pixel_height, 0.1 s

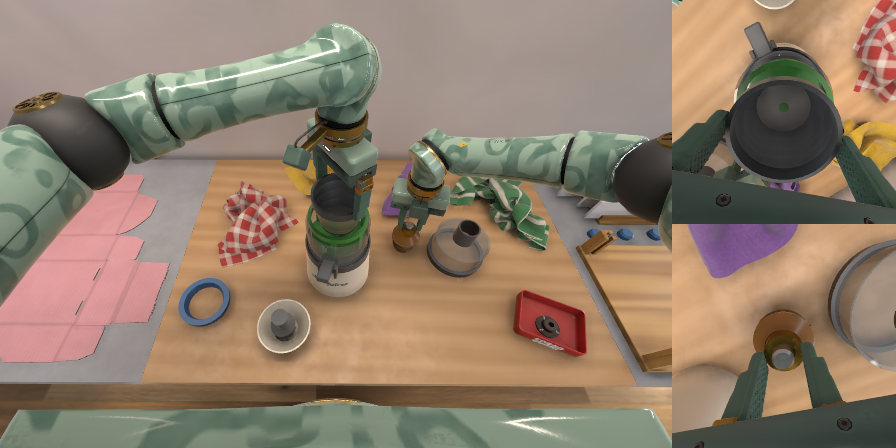R 174 564 404, 0 100 1, 97 0 -23, 32. L 6 378 337, -1 100 0, -58 -1 81, 99. Base. Head 0 54. Camera 662, 0 81 58, 100 0 0

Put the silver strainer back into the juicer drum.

R409223099 L338203252500500499495 B500500500
